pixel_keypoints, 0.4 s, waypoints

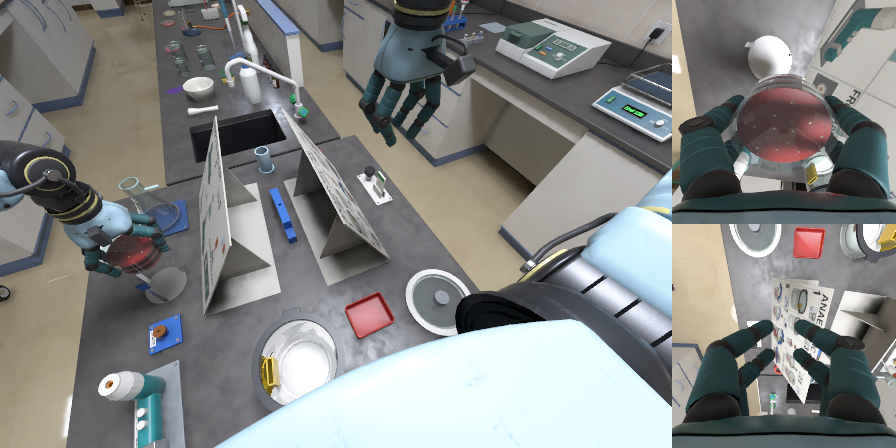R 91 -149 390, 0 58 81, -89 36 -26, 21, tips 19 -18 131, 19 19 131, -19 19 131, -19 -19 131. L -401 57 510, 1 58 81, 80 -49 35, 78, tips 19 47 131, 19 -47 131, -19 -46 132, -19 46 132. Base. Camera 1543, 0 -58 -82

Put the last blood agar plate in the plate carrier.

R577218503568349504545360501t500500500i500500500m500500500r500500500 L253500610314528591277568590t500488500i500521499m500518499r500482499 B500500500
